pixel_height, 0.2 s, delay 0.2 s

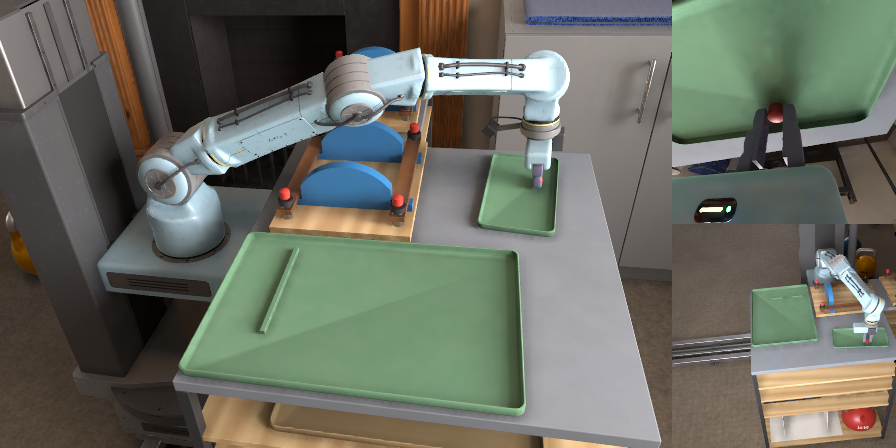R 342 632 1017, 7 100 -3, 30 1 95, 17. Base. Camera 654, -4 58 82, 100 6 0

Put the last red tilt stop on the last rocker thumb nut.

R536165039500500500483 B500500500
